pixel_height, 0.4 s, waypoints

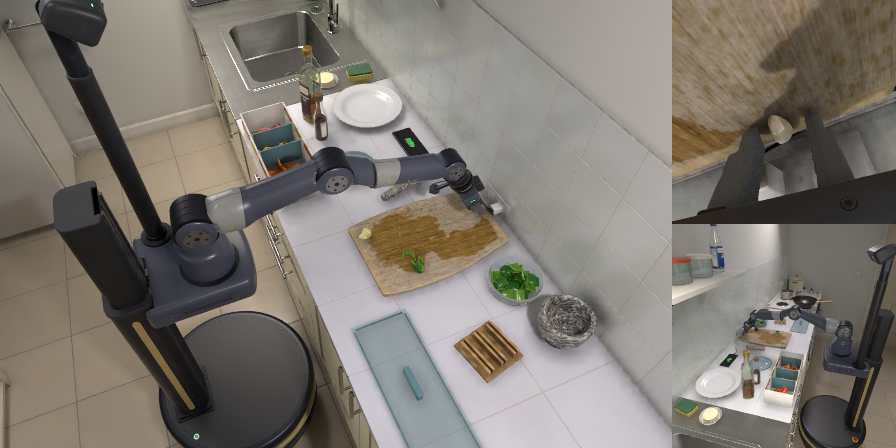R 382 1191 1046, 50 86 8, -17 0 98, 34. Base. Camera 1226, -3 77 64, 100 4 0

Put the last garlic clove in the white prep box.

R477204035500500500495
